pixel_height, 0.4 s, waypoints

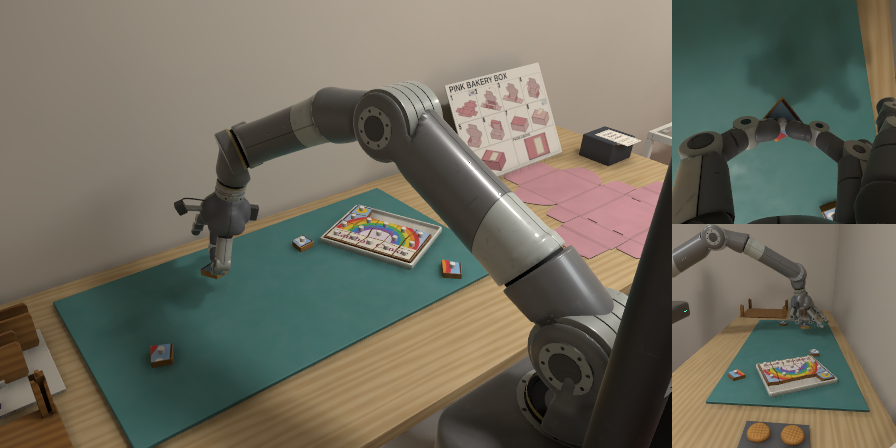R -256 726 1071, -27 96 3, -26 -11 96, 5, tips 0 -16 158, 30 112 167, 0 12 160, -30 108 170. Base. Camera 806, 0 51 86, 100 0 0

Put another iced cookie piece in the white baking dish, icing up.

R256241092498537500495t500504497i500487508m500493496r500501500 B500500500
